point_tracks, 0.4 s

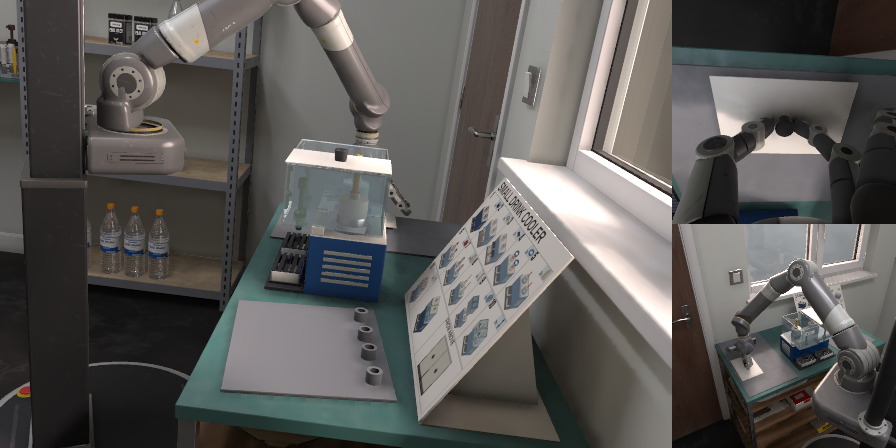R 66 -45 1684, -7 95 31, 100 8 -3, 25, tips 0 -26 176, 30 121 160, 0 23 178, -30 121 160. Base. Camera 507, 11 -95 -31
0: (363.4, 162.3, 1.647)
1: (351.2, 205.6, 1.685)
2: (368.0, 207.0, 1.683)
3: (0.000, -0.026, 0.176)
4: (0.030, 0.121, 0.160)
5: (0.000, 0.023, 0.178)
6: (-0.030, 0.121, 0.160)
base: (0.000, 0.000, 0.000)

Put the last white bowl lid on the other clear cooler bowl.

0: (363.3, 162.7, 1.647)
1: (354.9, 206.3, 1.685)
2: (364.3, 207.0, 1.684)
3: (0.000, -0.012, 0.172)
4: (0.030, 0.114, 0.166)
5: (0.000, 0.003, 0.171)
6: (-0.030, 0.113, 0.166)
